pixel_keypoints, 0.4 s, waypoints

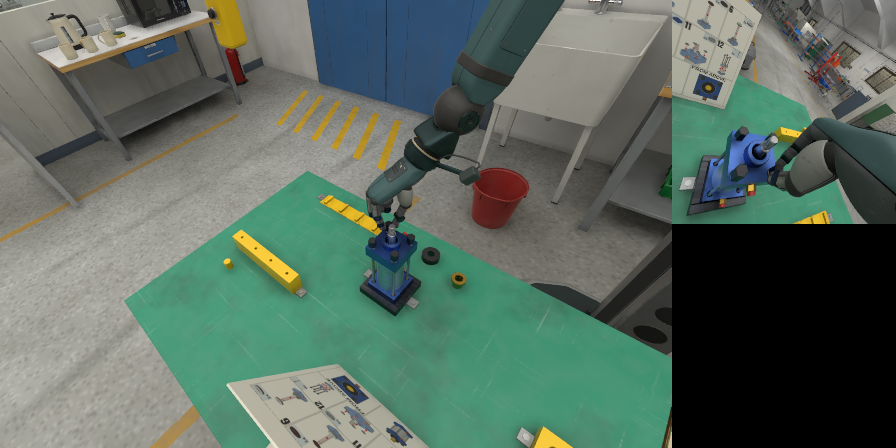R 104 -2 628, 11 68 72, -98 19 -4, 2, tips 17 35 125, 16 58 127, 6 44 69. Base. Camera 645, -11 -68 -72

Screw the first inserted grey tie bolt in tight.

R552425500558495500544500500t495496500i505504500m500500499 B500500500
